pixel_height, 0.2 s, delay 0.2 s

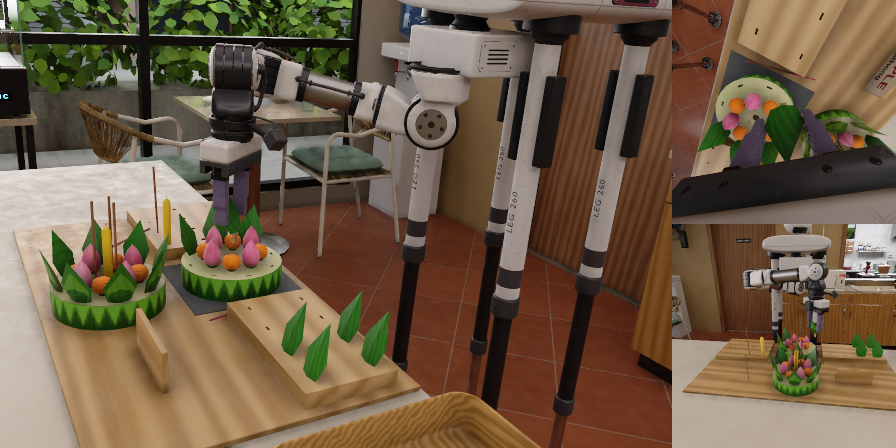R -143 351 998, -1 100 1, -36 1 -93, 48. Base. Camera 517, 2 34 94, 100 -6 0

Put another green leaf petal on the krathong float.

R194212150500417500490 B500500500
